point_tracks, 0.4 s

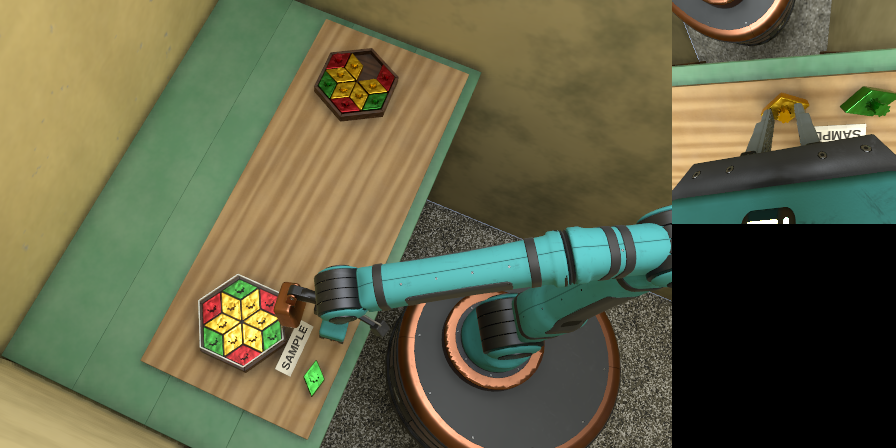R 4 194 1371, -2 34 94, -26 91 -33, 30. Camera 1403, 2 -34 -94
0: (338.2, 306.6, 1.258)
1: (340.2, 308.2, 1.379)
2: (333.7, 331.8, 1.362)

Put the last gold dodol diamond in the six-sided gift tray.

0: (338.5, 306.6, 1.258)
1: (339.2, 312.6, 1.376)
2: (335.2, 327.2, 1.366)
